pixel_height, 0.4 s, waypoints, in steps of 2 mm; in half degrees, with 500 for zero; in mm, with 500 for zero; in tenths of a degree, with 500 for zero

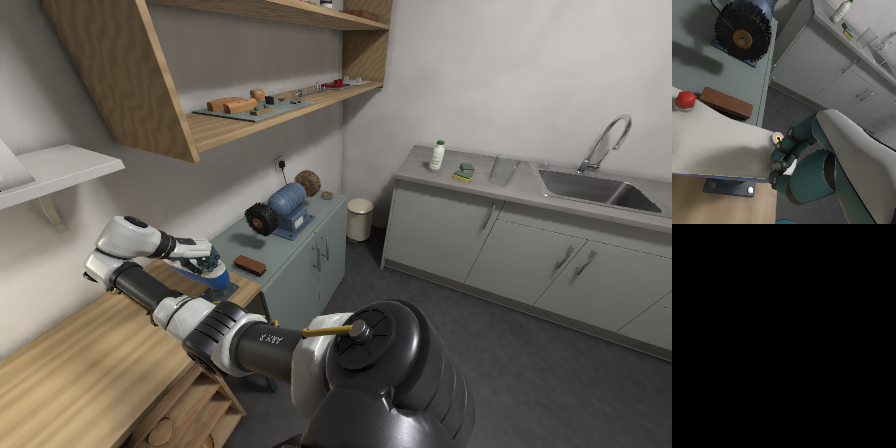R -376 511 470, 0 100 1, 68 -1 73, 9, tips 16 33 124, 24 56 125, 6 58 126, -10 43 56, -22 42 51. Base. Camera 1535, 0 60 80, 100 -1 0

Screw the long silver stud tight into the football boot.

R203268512499496499505t500496500i500504500m500504500r500500500l500500500 B500500500
